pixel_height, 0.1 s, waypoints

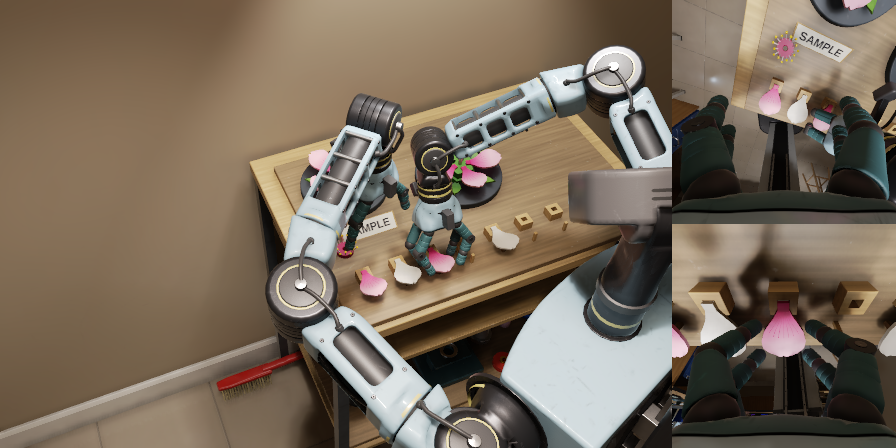R 178 1077 824, 13 94 -31, 92 0 38, 44, tips 19 -30 131, 19 29 131, -19 29 131, -19 -30 131. L 47 956 823, 0 100 0, 74 0 67, 112, tips 19 66 131, 19 -66 131, -19 -66 131, -19 66 131. Base. Camera 1132, -1 76 65, 100 1 0

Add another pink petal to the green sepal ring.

R440259051500501500501t500500500m500500500r500500500 L369216176500500500500 B500500500
